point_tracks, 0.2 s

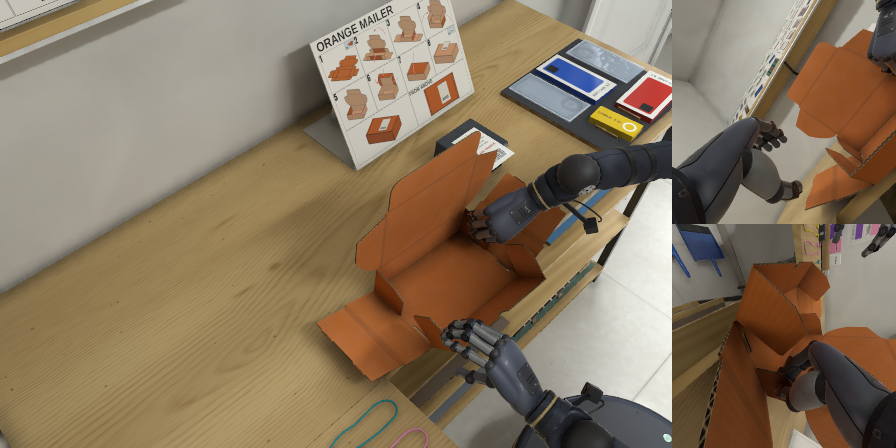R 289 13 1244, -44 13 89, -66 63 -41, 0, tips 15 39 123, 23 52 125, 6 50 125, -13 48 121, -27 49 109. L 192 198 970, -75 -5 66, 20 93 30, 62, tips 15 -9 124, 21 -85 125, 4 -85 125, -12 -86 122, -28 -88 110. Base. Camera 1855, 0 -65 -76
0: (521.2, 221.8, 1.137)
1: (481.8, 226.3, 1.248)
2: (476.2, 232.6, 1.239)
3: (0.015, 0.039, 0.123)
4: (0.023, 0.052, 0.125)
5: (0.006, 0.050, 0.125)
6: (-0.013, 0.048, 0.121)
7: (-0.027, 0.049, 0.109)
10: (531.7, 365.3, 0.891)
11: (461.6, 372.2, 0.982)
12: (454.4, 326.6, 0.958)
13: (0.015, -0.009, 0.124)
14: (0.021, -0.085, 0.125)
15: (0.004, -0.085, 0.125)
16: (-0.012, -0.086, 0.122)
17: (-0.028, -0.088, 0.110)
base: (0.000, 0.000, 0.000)

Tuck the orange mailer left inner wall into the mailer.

0: (520.1, 223.1, 1.141)
1: (481.4, 227.7, 1.253)
2: (475.8, 234.0, 1.244)
3: (0.017, 0.067, 0.109)
4: (0.019, 0.033, 0.115)
5: (0.004, 0.043, 0.121)
6: (-0.012, 0.044, 0.120)
10: (522.4, 383.9, 0.924)
11: (454.0, 388.5, 1.013)
12: (446.6, 346.0, 0.985)
14: (0.021, -0.086, 0.125)
17: (-0.028, -0.088, 0.109)
